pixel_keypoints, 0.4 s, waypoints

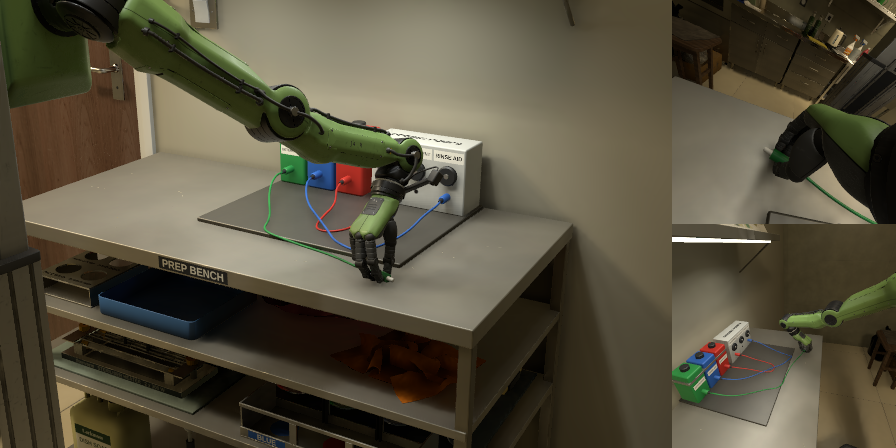R 81 89 1593, 11 96 25, -68 26 -69, 16, tips 14 29 125, 23 60 126, 7 59 125, -10 40 66. Base. Camera 654, 0 -94 -35

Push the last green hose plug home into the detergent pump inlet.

R536477501546569497540574504t502520494i499490497m499493497r500500498 B500500500
